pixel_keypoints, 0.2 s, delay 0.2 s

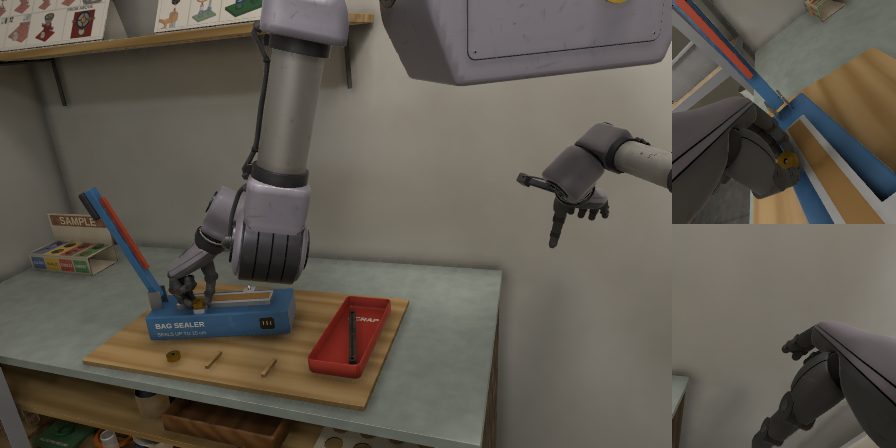R 470 4 1025, 10 76 64, 65 -54 54, 96, tips 15 -12 123, 26 105 124, 5 106 125, -16 106 122, -40 102 103. L -283 155 1032, 10 94 34, 98 -3 -19, 18, tips 16 -30 124, 22 -63 125, 5 -64 124, -12 -41 57, -27 -39 52. Base. Camera 570, -9 -94 -34

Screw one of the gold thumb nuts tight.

R739430500715525500738480500 L352531498365614493360608504t501480493i499512496m500509496r500500500l500500499 B500500500
